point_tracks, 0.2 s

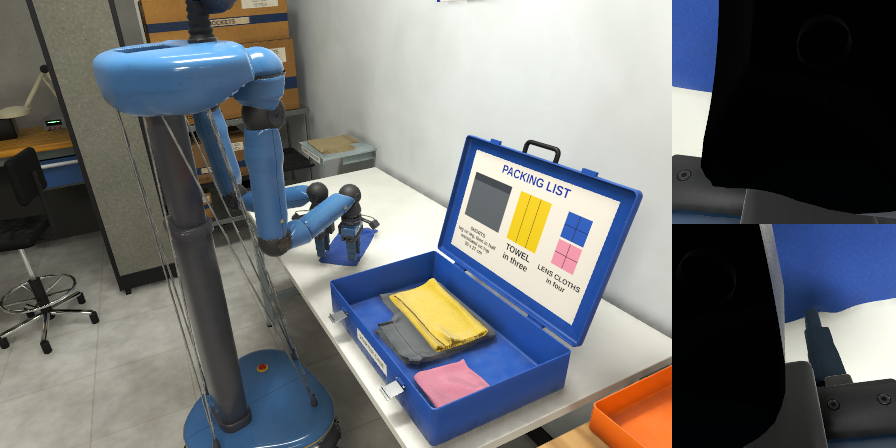R 63 103 1631, 8 89 46, 34 -45 82, 37. L -45 94 1666, 8 88 46, -34 46 -82, 37. Base. Camera 850, -7 -90 -43
0: (350.8, 222.0, 1.577)
1: (350.5, 256.4, 1.608)
2: (355.5, 248.2, 1.655)
10: (319.3, 219.4, 1.611)
11: (319.7, 253.1, 1.643)
12: (325.4, 245.1, 1.689)
base: (0.000, 0.000, 0.000)

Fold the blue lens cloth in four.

0: (350.7, 222.5, 1.578)
1: (350.4, 256.8, 1.610)
2: (355.4, 248.7, 1.656)
10: (319.3, 220.0, 1.613)
11: (319.6, 253.7, 1.645)
12: (325.3, 245.7, 1.691)
